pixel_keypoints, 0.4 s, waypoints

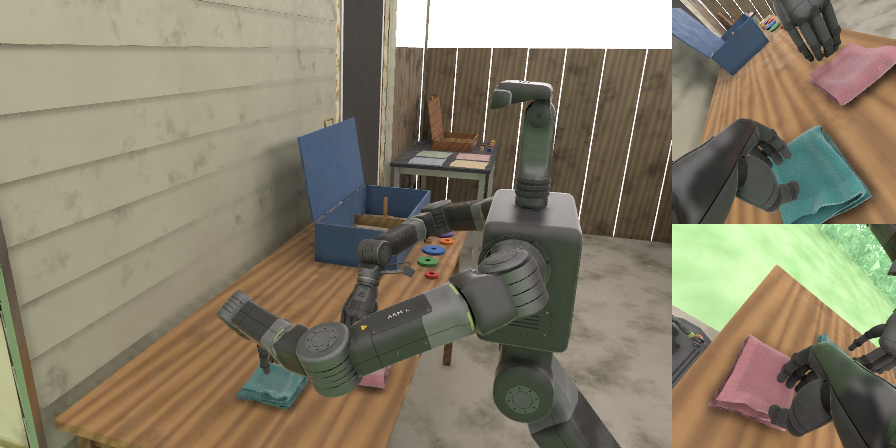R 77 295 1363, 3 92 39, -43 37 -83, 30, tips 15 24 124, 21 69 125, 4 70 125, -13 69 122, -28 72 109. L -155 336 1263, 1 94 35, -35 33 -88, 30, tips 14 -25 124, 21 -69 126, 4 -69 126, -13 -70 122, -27 -72 109. Base. Camera 1572, 1 -95 -31

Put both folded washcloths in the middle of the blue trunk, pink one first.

R517658427522698446517724441t500498500i500502500m500502500r500502500l500501500 L452626578442701548452692554t500502500i500499500m500498500r500499500l500498500 B500500500
